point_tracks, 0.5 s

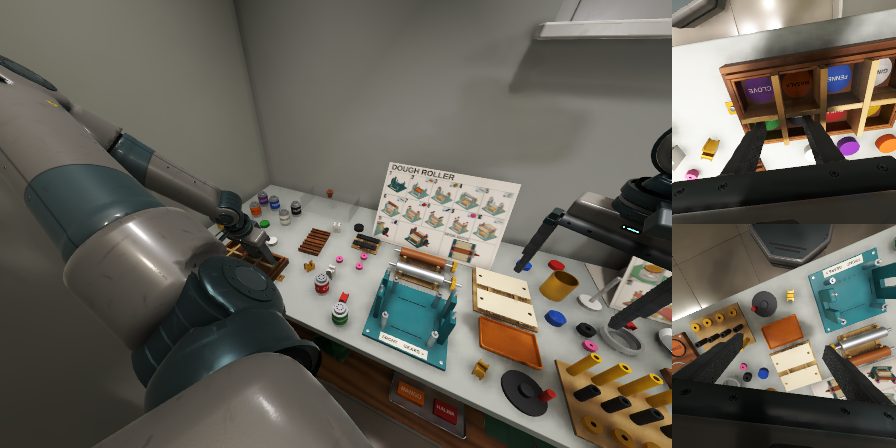R 408 117 400, 0 79 62, -58 -50 64, 128. L -249 118 768, 11 61 78, -91 -26 33, 58. Base. Head 55 38. Camera 607, 0 -78 -62
0: (616.0, 239.0, 0.325)
1: (621.8, 321.4, 0.352)
2: (518.1, 263.1, 0.447)
10: (248.0, 237.9, 0.674)
11: (253.6, 254.0, 0.781)
12: (271.7, 261.0, 0.755)
base: (0.000, 0.000, 0.000)
head: (0.953, 0.668)

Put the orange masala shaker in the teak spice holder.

0: (616.0, 239.0, 0.325)
1: (621.7, 321.3, 0.353)
2: (518.1, 263.1, 0.447)
10: (242.3, 219.5, 0.653)
11: (249.6, 238.3, 0.761)
12: (267.4, 245.7, 0.733)
